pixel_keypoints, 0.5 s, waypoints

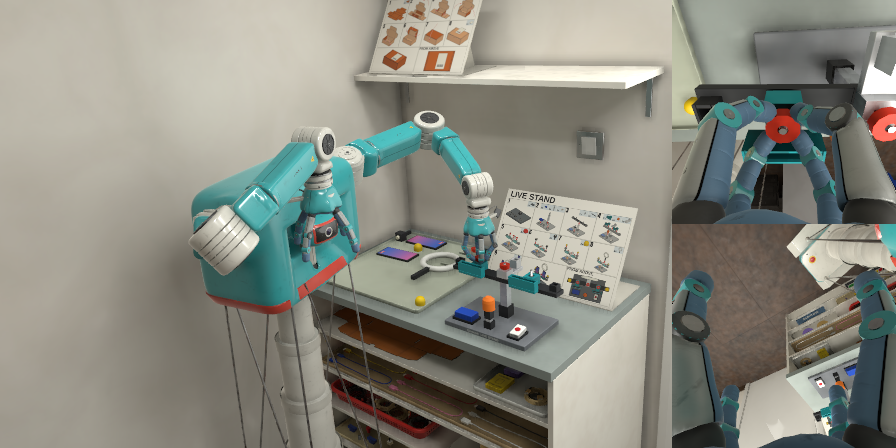R -22 40 1392, 11 93 34, 53 -34 78, 126, tips 0 -73 123, 72 0 123, 0 72 123, -72 0 123. L 413 94 1910, 11 93 34, 99 -8 -9, 21, tips 0 16 123, 18 0 123, 0 -18 123, -17 0 122. Base. Camera 961, -11 -93 -34

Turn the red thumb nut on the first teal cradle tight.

R482446500 L640489500644549495639545506t500489494i486500493m500515493r513500493 B500500500
